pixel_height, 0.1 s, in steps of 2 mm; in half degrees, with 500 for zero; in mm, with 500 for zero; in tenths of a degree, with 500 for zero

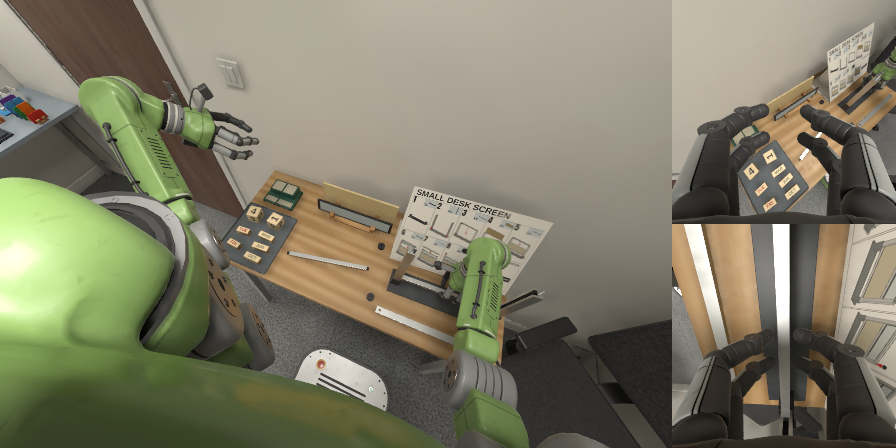R 369 826 261, -3 100 -4, 37 5 93, 21, tips 19 -18 146, 18 18 146, -18 18 146, -18 -18 146. L -223 433 518, 67 64 36, 48 -1 -88, 34, tips 19 25 146, 18 -25 146, -18 -25 146, -18 25 146. Base. Camera 1665, 0 85 53, 100 0 0

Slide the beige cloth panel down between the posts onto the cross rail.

R457287442501502500504t500498500i500502501m500502501r500498500 L246140616500500500501t500499500i500500500m500500500r500500500
